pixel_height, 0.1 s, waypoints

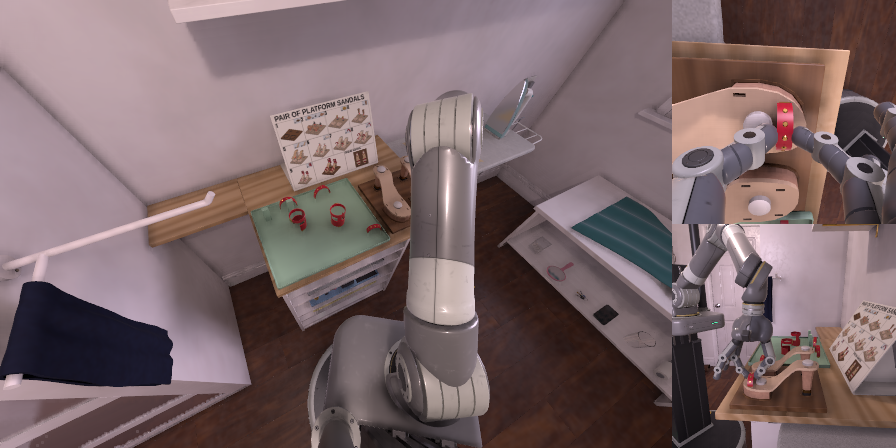R 363 672 610, 3 100 -5, 43 -6 -90, 12, tips 0 -18 176, 30 94 176, 0 17 178, -30 94 177. Camera 757, 0 82 57, 100 0 0

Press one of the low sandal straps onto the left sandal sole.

R431192085500501500505t500497500i500500500m500503500r500501500
